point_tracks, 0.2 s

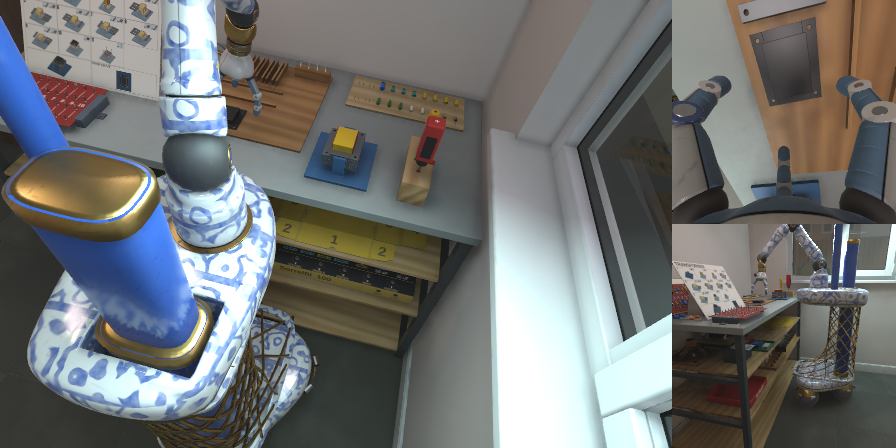R -281 -343 1110, -27 57 77, 78 -34 53, 126, tips 0 -71 146, 61 36 147, -62 35 147. Base. Camera 1628, 10 -62 -78
0: (236.4, 59.2, 1.017)
1: (207.5, 102.7, 1.071)
2: (256.1, 93.5, 1.148)
3: (0.000, -0.071, 0.146)
4: (0.061, 0.036, 0.147)
5: (-0.062, 0.035, 0.147)
base: (0.000, 0.000, 0.000)

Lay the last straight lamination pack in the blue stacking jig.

0: (219.4, 56.2, 1.031)
1: (187.1, 92.4, 1.090)
2: (241.3, 95.8, 1.154)
5: (-0.061, 0.035, 0.147)
